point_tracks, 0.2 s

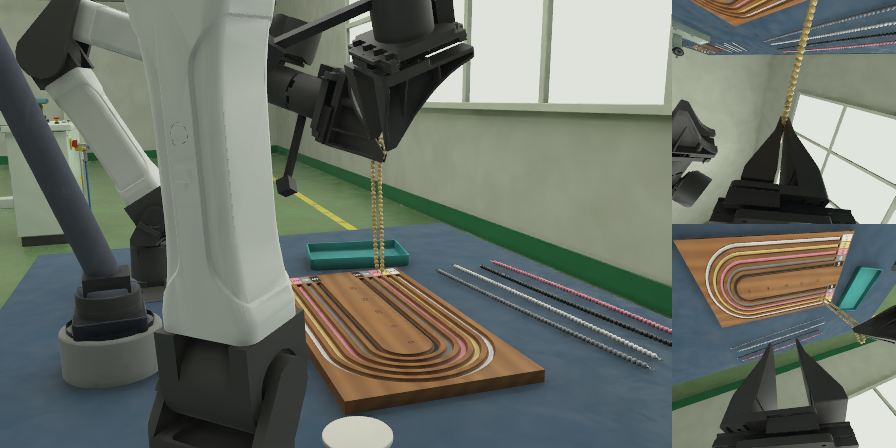R 45 -91 622, 21 80 56, -45 -43 78, 30. L 55 -92 828, 83 37 -41, 49 -14 86, 5. Camera 272, -2 -98 -20
0: (356.9, 14.9, 0.554)
1: (393.3, 140.8, 0.602)
2: (367.8, 125.0, 0.641)
10: (303.4, 126.5, 0.877)
11: (380.1, 153.9, 0.838)
12: (372.0, 154.8, 0.817)

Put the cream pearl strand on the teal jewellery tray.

0: (351.3, 18.4, 0.541)
1: (388.9, 146.9, 0.589)
2: (363.2, 130.5, 0.628)
10: (293.9, 111.8, 0.900)
11: (367.2, 148.9, 0.884)
12: (362.5, 149.8, 0.863)
